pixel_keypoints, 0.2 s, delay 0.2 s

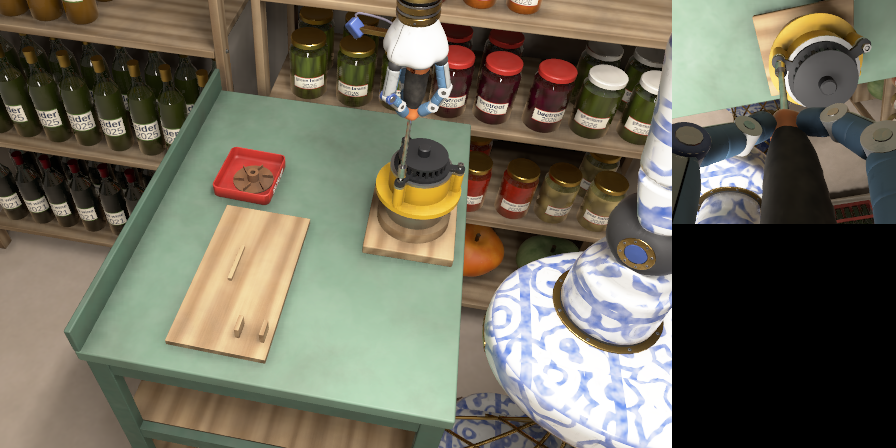R 114 -182 926, 3 65 76, 77 -49 39, 18, tips 0 -14 145, 17 9 145, -16 9 146. Base. Camera 879, 3 -68 -73

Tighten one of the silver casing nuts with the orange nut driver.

R586220496576329500573313499t501505498i473495485m527494485 B500500500
